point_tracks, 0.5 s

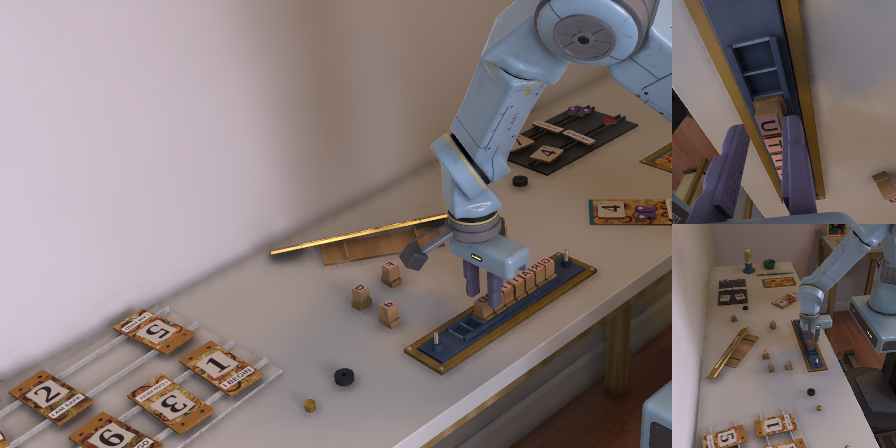R 186 85 1282, 11 86 51, -64 -33 70, 27. Camera 788, -11 -86 -50
0: (471.7, 208.8, 1.221)
1: (488.4, 293.8, 1.266)
2: (462.2, 280.5, 1.298)

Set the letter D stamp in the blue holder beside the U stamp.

0: (412.6, 199.9, 1.241)
1: (436.6, 277.3, 1.297)
2: (401.7, 277.3, 1.306)
